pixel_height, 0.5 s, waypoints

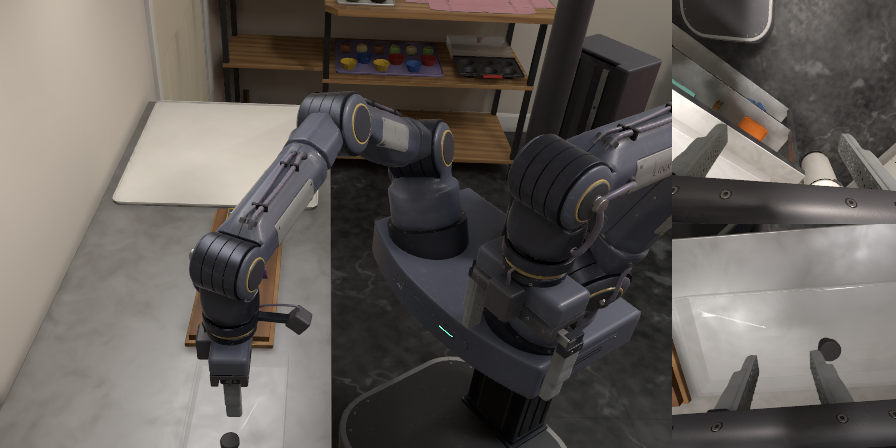R -105 734 598, 0 100 0, 3 0 -100, 50. L 216 542 508, 0 100 0, 54 0 -84, 110. Base. Camera 833, 3 60 80, 100 -4 0

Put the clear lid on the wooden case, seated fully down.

R235387100501500499501 L508347292500500500500 B518529500
